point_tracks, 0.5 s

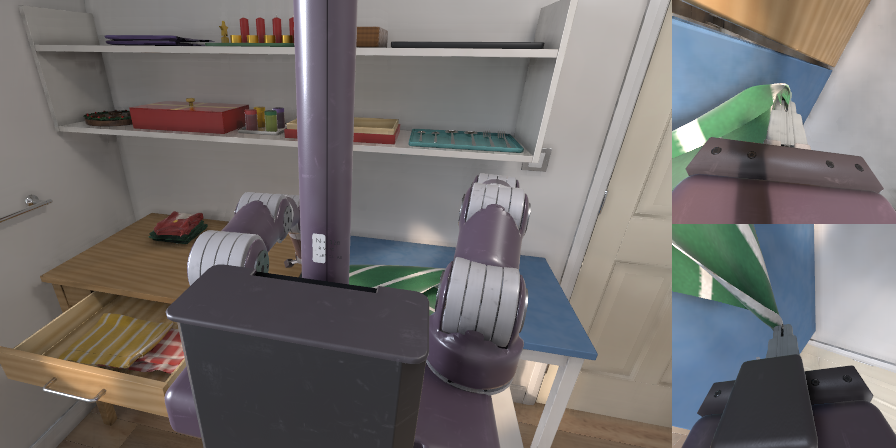R 442 144 1174, 30 23 92, 16 -97 19, 2. L -53 140 1343, 15 22 96, -1 -97 22, 3. Base. Camera 1537, 1 -91 -42
0: (476.1, 263.3, 1.063)
1: (474.0, 271.7, 1.172)
2: (474.6, 264.9, 1.176)
10: (313.8, 257.4, 1.228)
11: (320.4, 258.5, 1.346)
12: (320.4, 264.8, 1.341)
base: (0.000, 0.000, 0.000)

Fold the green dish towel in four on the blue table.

0: (476.2, 263.3, 1.063)
1: (474.2, 271.4, 1.172)
2: (474.8, 265.2, 1.175)
10: (314.3, 257.5, 1.228)
11: (320.5, 257.2, 1.347)
12: (320.5, 266.2, 1.340)
